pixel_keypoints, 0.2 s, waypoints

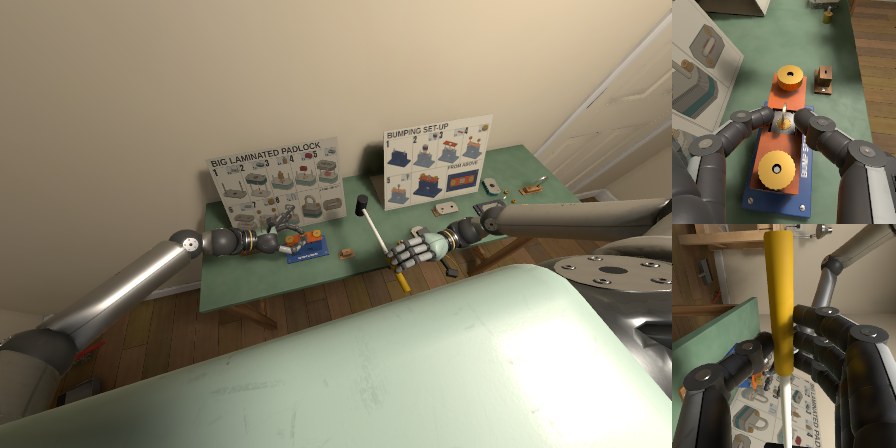R 159 105 601, -92 37 -12, -7 -46 -88, 12, tips 0 -16 145, 23 14 146, 0 14 146, -23 13 146. L -115 42 730, 83 -3 56, 33 83 -44, 16, tips 0 18 145, 23 -102 129, 0 -16 146, -23 -99 132. Base. Head -16 58. Camera 1600, 0 -52 -85

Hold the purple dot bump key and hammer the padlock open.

R596531500557559491559555509t500521490i500486495m500487495r500490496 L429517482465523501464512494t500500500i500500500m500500500r500496496 B500500500 E501500
